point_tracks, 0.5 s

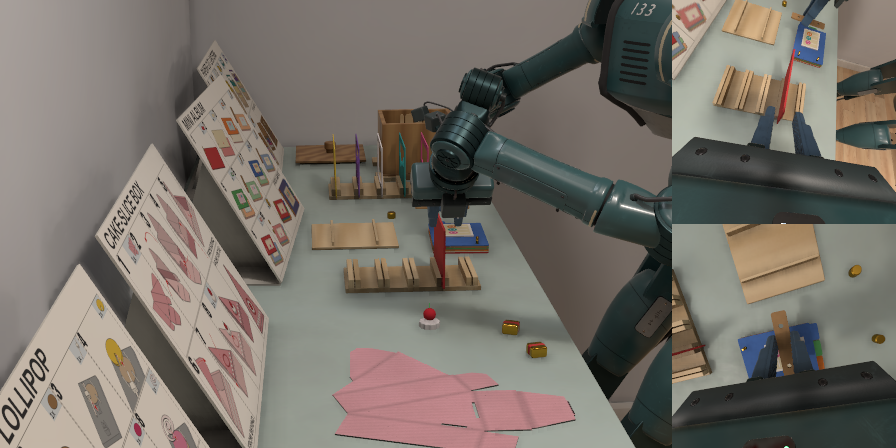R 180 -39 1954, -32 91 28, 3 -29 96, 19. L 161 -10 1649, 0 48 88, 100 -3 2, 26. Base. Camera 597, -2 -96 -29
0: (462.2, 136.8, 1.920)
1: (438.9, 203.6, 1.935)
2: (437.6, 197.6, 1.973)
10: (452.1, 174.1, 1.543)
11: (460.2, 215.8, 1.649)
12: (429.0, 216.6, 1.648)
base: (0.000, 0.000, 0.000)

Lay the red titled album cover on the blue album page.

0: (478.7, 148.6, 1.916)
1: (454.9, 215.1, 1.933)
2: (453.3, 209.6, 1.966)
10: (452.1, 173.9, 1.543)
11: (460.1, 215.6, 1.649)
12: (428.9, 216.5, 1.648)
